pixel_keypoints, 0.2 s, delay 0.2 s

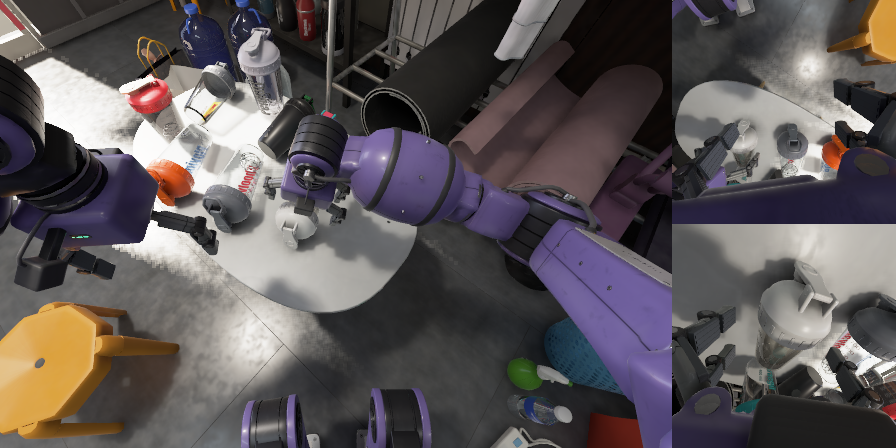R -70 -47 621, -19 23 95, -97 -22 -14, 128. L -247 40 407, 0 47 88, -100 6 -3, 128. Camera 1025, 0 -47 -88

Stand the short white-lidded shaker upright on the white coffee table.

R472445552497483542434462543 L271476500
